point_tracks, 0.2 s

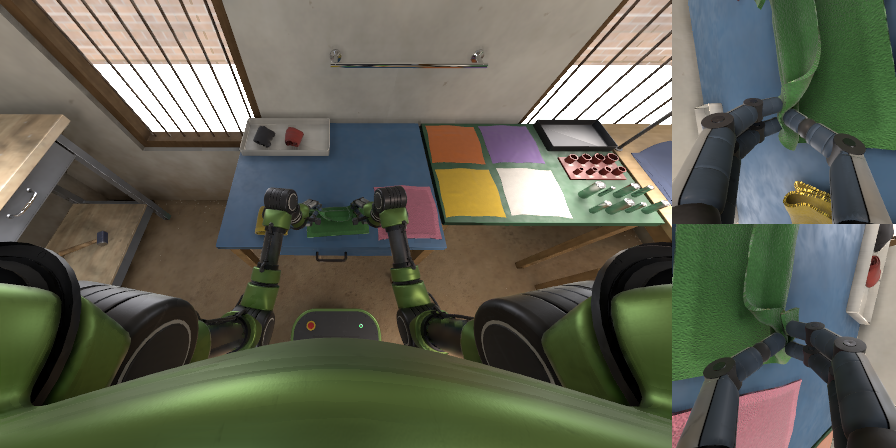R 79 -57 867, -43 -22 88, -29 -89 -36, 0, tips 0 -7 143, 12 11 146, -12 8 145. L -76 -50 863, 43 -22 88, -20 92 33, 0, tips 0 8 143, 12 -10 145, -12 -8 145. Base. Head 0 63. Camera 1575, 0 -45 -89
0: (373.5, 214.0, 0.762)
1: (356.2, 210.7, 0.871)
2: (354.9, 205.9, 0.864)
3: (0.000, -0.007, 0.143)
4: (0.012, 0.011, 0.146)
5: (-0.012, 0.008, 0.145)
10: (297.4, 215.9, 0.758)
11: (314.8, 212.4, 0.867)
12: (315.7, 207.5, 0.860)
13: (0.000, 0.008, 0.143)
14: (0.012, -0.010, 0.145)
15: (-0.012, -0.008, 0.145)
base: (0.000, 0.000, 0.000)
head: (0.001, 1.101)

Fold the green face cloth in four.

0: (373.8, 216.8, 0.763)
1: (356.6, 212.9, 0.872)
2: (354.9, 208.5, 0.864)
3: (0.000, -0.001, 0.140)
4: (0.012, 0.003, 0.143)
5: (-0.012, 0.003, 0.143)
10: (297.4, 218.4, 0.759)
11: (314.7, 214.5, 0.868)
12: (315.8, 209.8, 0.861)
13: (0.000, 0.001, 0.140)
14: (0.012, -0.003, 0.142)
15: (-0.012, -0.002, 0.143)
head: (0.003, 1.100)
